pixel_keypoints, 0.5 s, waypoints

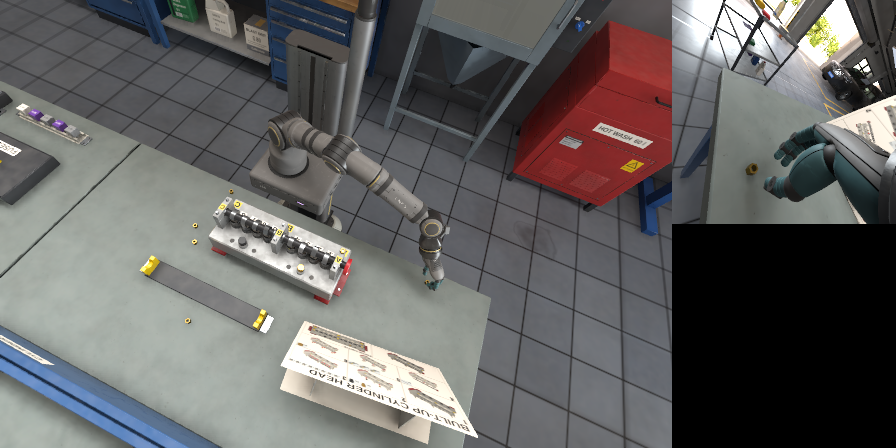R 294 173 1011, -11 47 87, 35 84 -41, 24, tips 12 21 105, 20 57 105, 5 58 105. Base. Camera 990, 10 -48 -87

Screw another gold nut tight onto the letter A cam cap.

R608560518590574513596588518t500500500i500500500m500500500
